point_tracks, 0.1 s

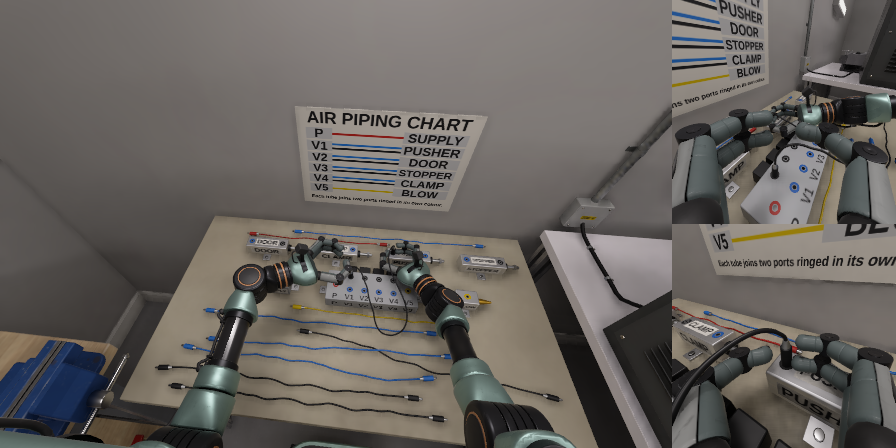R 168 75 879, -40 -54 74, 91 -31 27, 20, tips 0 -20 130, 12 19 131, -12 15 129. L 25 78 721, 91 -24 35, 41 68 -61, 22, tips 0 20 129, 12 -19 131, -12 -19 131. Base. Camera 764, 0 -66 -75
0: (414.6, 274.2, 0.790)
1: (384.8, 250.0, 0.874)
2: (396.1, 245.5, 0.884)
3: (0.000, -0.020, 0.130)
4: (0.012, 0.019, 0.131)
5: (-0.012, 0.015, 0.129)
10: (299.3, 268.6, 0.679)
11: (349.0, 261.0, 0.708)
12: (341.7, 248.4, 0.733)
13: (0.000, 0.020, 0.129)
14: (0.012, -0.019, 0.131)
15: (-0.012, -0.019, 0.131)
base: (0.000, 0.000, 0.000)

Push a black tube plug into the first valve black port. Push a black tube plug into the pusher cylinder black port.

0: (415.4, 276.4, 0.792)
1: (385.1, 252.4, 0.876)
2: (397.5, 247.6, 0.888)
5: (-0.012, 0.022, 0.131)
10: (299.4, 268.3, 0.679)
11: (349.0, 260.8, 0.708)
12: (341.7, 248.2, 0.734)
15: (-0.012, -0.018, 0.131)
